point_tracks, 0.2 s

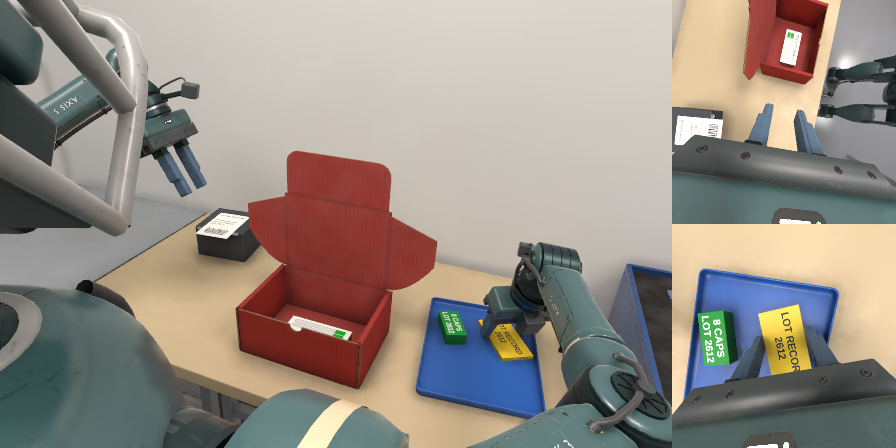R 300 190 859, -7 62 78, 99 -3 11, 56. L -247 -67 817, 44 87 23, -38 41 -83, 31. Base. Camera 561, 2 -90 -44
0: (528.1, 295.7, 0.765)
1: (482.1, 330.4, 0.855)
2: (522.4, 327.9, 0.863)
10: (153.5, 119.0, 0.790)
11: (180.7, 188.8, 0.796)
12: (199.5, 178.8, 0.838)
base: (0.000, 0.000, 0.000)

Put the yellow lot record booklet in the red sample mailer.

0: (527.5, 283.4, 0.750)
1: (481.8, 319.9, 0.840)
2: (521.3, 317.8, 0.848)
10: (153.8, 119.0, 0.790)
11: (180.9, 188.8, 0.796)
12: (199.6, 178.8, 0.838)
